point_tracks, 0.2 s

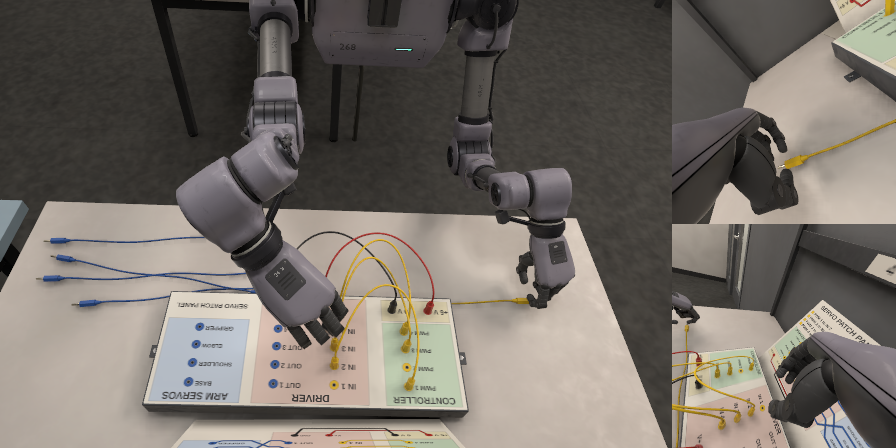R -23 117 644, 13 49 86, 71 57 -43, 32, tips 14 24 125, 23 70 126, 5 70 126, -13 70 122, -33 71 109. L 391 137 937, -5 61 79, -24 -78 58, 12, tips 16 -27 108, 23 -65 109, 5 -44 74, -11 -40 66, -27 -38 59. Base. Camera 839, 4 -61 -79
0: (302.1, 272.7, 0.540)
1: (306.3, 294.5, 0.655)
2: (331.6, 318.1, 0.633)
3: (0.014, 0.024, 0.125)
4: (0.023, 0.070, 0.126)
5: (0.005, 0.070, 0.126)
6: (-0.013, 0.070, 0.122)
7: (-0.033, 0.071, 0.109)
10: (551.1, 258.1, 0.841)
11: (522.6, 283.5, 0.946)
12: (530.3, 297.0, 0.927)
13: (0.016, -0.027, 0.108)
14: (0.023, -0.065, 0.109)
15: (0.005, -0.044, 0.074)
16: (-0.011, -0.040, 0.066)
17: (-0.027, -0.038, 0.059)
base: (0.000, 0.000, 0.000)

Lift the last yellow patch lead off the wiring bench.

0: (302.1, 272.5, 0.541)
1: (306.3, 294.4, 0.655)
2: (331.6, 317.9, 0.634)
3: (0.015, 0.023, 0.125)
4: (0.022, 0.069, 0.126)
6: (-0.012, 0.070, 0.122)
10: (549.2, 266.2, 0.847)
11: (521.2, 290.7, 0.952)
12: (528.8, 304.2, 0.933)
14: (0.023, -0.065, 0.110)
16: (-0.011, -0.040, 0.067)
